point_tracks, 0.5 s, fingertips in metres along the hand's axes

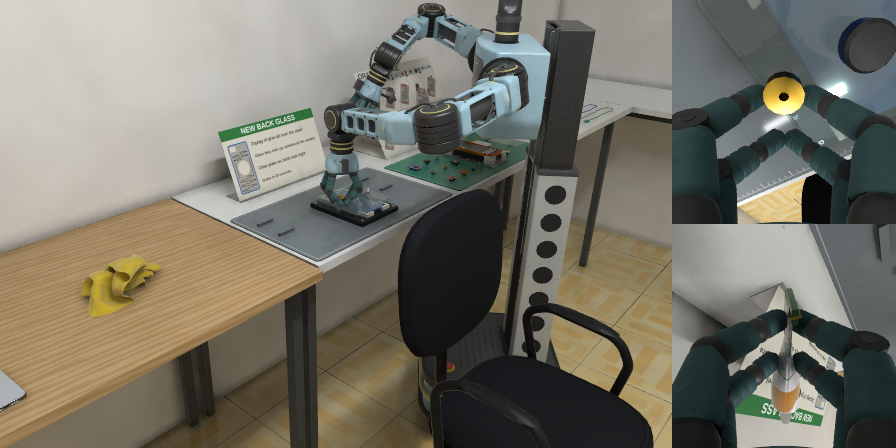R 55 -317 1925, -46 84 28, 29 44 -85, 0, tips 19 -4 129, 19 9 129, -19 13 129, -19 -11 130. L 15 -62 1618, 1 91 42, 98 -10 19, 21, tips 19 19 131, 19 -19 131, -19 -6 127, -19 8 128. Base. Camera 685, 0 -90 -43
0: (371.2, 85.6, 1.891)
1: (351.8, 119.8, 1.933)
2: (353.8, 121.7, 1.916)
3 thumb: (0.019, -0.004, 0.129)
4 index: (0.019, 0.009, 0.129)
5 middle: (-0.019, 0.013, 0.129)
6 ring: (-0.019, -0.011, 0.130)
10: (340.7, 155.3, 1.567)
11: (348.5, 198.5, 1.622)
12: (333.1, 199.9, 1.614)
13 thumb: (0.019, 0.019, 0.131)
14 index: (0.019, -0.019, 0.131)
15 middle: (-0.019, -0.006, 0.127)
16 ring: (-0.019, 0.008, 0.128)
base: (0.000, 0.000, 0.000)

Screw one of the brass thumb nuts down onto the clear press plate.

0: (371.2, 85.6, 1.891)
1: (351.8, 119.7, 1.933)
2: (353.8, 121.6, 1.916)
3 thumb: (0.018, 0.006, 0.123)
4 index: (0.020, -0.006, 0.122)
5 middle: (-0.018, -0.005, 0.120)
6 ring: (-0.018, 0.007, 0.121)
10: (334.8, 154.8, 1.570)
11: (338.9, 199.8, 1.614)
12: (330.7, 197.2, 1.629)
13 thumb: (0.019, 0.018, 0.131)
14 index: (0.019, -0.018, 0.131)
15 middle: (-0.019, -0.007, 0.127)
16 ring: (-0.019, 0.008, 0.127)
